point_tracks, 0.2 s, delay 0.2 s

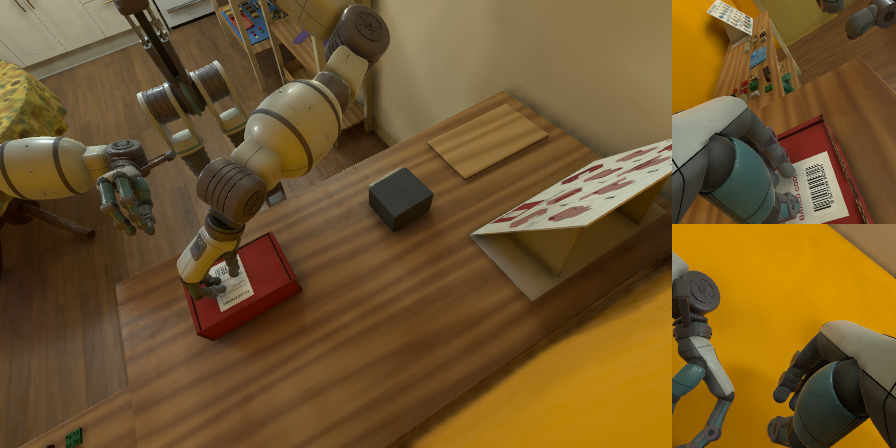R -401 1 625, 47 87 -14, 2 -17 -98, 17, tips 22 39 153, 30 76 154, 6 77 154. L -241 115 653, 12 51 85, 77 -58 24, 18, tips 21 -39 153, 30 -77 155, 6 -77 154. Base. Camera 688, -11 -51 -85
0: (119.6, 174.6, 0.642)
1: (146.5, 225.2, 0.644)
2: (135.4, 222.1, 0.607)
3: (0.022, 0.039, 0.153)
4: (0.030, 0.076, 0.154)
5: (0.006, 0.077, 0.154)
10: (194.9, 252.2, 0.551)
11: (230.8, 270.6, 0.658)
12: (215.7, 281.6, 0.649)
13: (0.021, -0.039, 0.153)
14: (0.030, -0.077, 0.155)
15: (0.006, -0.077, 0.154)
base: (0.000, 0.000, 0.000)

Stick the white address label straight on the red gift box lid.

0: (119.6, 174.2, 0.643)
1: (146.5, 224.8, 0.644)
2: (135.3, 221.6, 0.607)
3: (0.022, 0.038, 0.153)
10: (188.6, 236.5, 0.562)
11: (225.0, 257.2, 0.669)
12: (209.8, 267.9, 0.659)
13: (0.021, -0.038, 0.153)
